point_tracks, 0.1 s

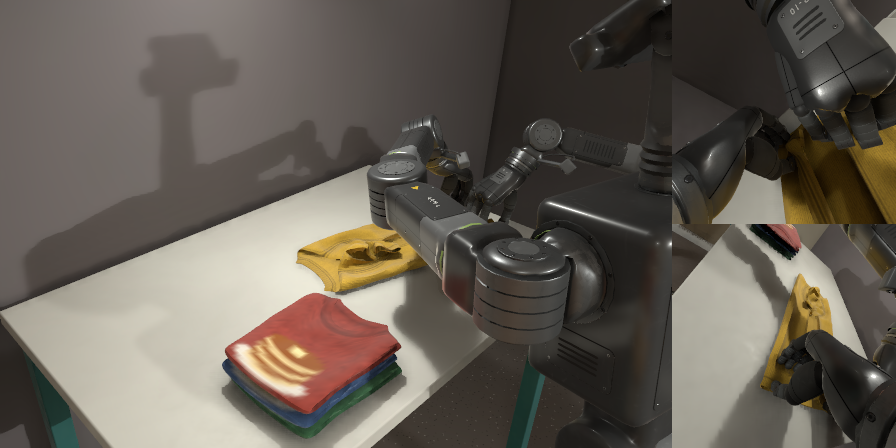R 330 14 1263, -4 88 47, -90 17 -40, 28, tips 15 25 124, 21 68 126, 4 68 125, -13 68 122, -28 70 109. L 267 -36 1349, -1 87 49, -81 28 -51, 27, tips 15 -25 125, 21 -67 126, 4 -68 125, -12 -68 122, -28 -69 109. Base. Camera 629, 3 -88 -48
0: (499.5, 178.0, 1.206)
1: (498.5, 227.6, 1.272)
2: (480.7, 231.5, 1.253)
3: (0.015, 0.025, 0.124)
4: (0.021, 0.068, 0.126)
5: (0.004, 0.068, 0.125)
6: (-0.013, 0.068, 0.122)
7: (-0.028, 0.070, 0.109)
10: (458.1, 158.5, 1.291)
11: (444.8, 210.0, 1.337)
12: (459.5, 204.5, 1.362)
13: (0.015, -0.025, 0.125)
14: (0.021, -0.067, 0.126)
15: (0.004, -0.068, 0.125)
16: (-0.012, -0.068, 0.122)
17: (-0.028, -0.069, 0.109)
base: (0.000, 0.000, 0.000)

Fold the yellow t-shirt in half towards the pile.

0: (498.5, 179.2, 1.206)
1: (496.2, 229.0, 1.271)
2: (481.1, 232.3, 1.255)
3: (0.015, 0.029, 0.124)
4: (0.021, 0.063, 0.125)
5: (0.004, 0.063, 0.125)
6: (-0.013, 0.063, 0.122)
7: (-0.028, 0.065, 0.109)
10: (457.1, 159.8, 1.291)
11: (445.1, 210.7, 1.339)
12: (457.1, 206.3, 1.359)
13: (0.015, -0.031, 0.125)
14: (0.021, -0.061, 0.126)
15: (0.004, -0.063, 0.125)
16: (-0.012, -0.063, 0.122)
17: (-0.028, -0.064, 0.109)
